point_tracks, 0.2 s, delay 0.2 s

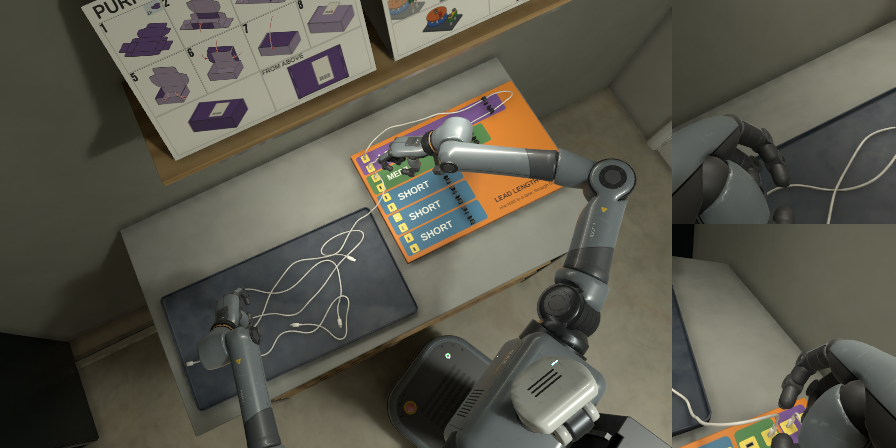R 165 -146 1457, -13 51 85, -91 -40 11, 10, tips 17 27 107, 26 64 108, 6 44 75, -13 40 66. L -228 224 1395, 33 20 92, 39 86 -33, 6, tips 17 -30 107, 25 -62 108, 6 -44 75, -13 -41 67. Base. Camera 1508, -5 -29 -96
0: (405.8, 141.8, 1.354)
1: (400.5, 171.9, 1.455)
2: (390.3, 167.6, 1.458)
3: (0.017, 0.027, 0.107)
4: (0.026, 0.064, 0.108)
5: (0.006, 0.044, 0.075)
6: (-0.013, 0.040, 0.066)
10: (224.0, 305.5, 1.284)
11: (249.5, 313.0, 1.391)
12: (246.0, 303.7, 1.399)
13: (0.017, -0.030, 0.107)
14: (0.025, -0.062, 0.108)
15: (0.006, -0.044, 0.075)
16: (-0.013, -0.041, 0.067)
base: (0.000, 0.000, 0.000)

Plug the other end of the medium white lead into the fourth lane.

0: (431.9, 148.8, 1.328)
1: (416.7, 183.6, 1.416)
2: (407.6, 175.4, 1.424)
3: (0.017, 0.026, 0.108)
4: (0.026, 0.067, 0.109)
10: (201.2, 337.7, 1.266)
11: (218.2, 345.8, 1.377)
12: (215.3, 336.1, 1.385)
13: (0.017, -0.031, 0.107)
14: (0.025, -0.063, 0.109)
base: (0.000, 0.000, 0.001)
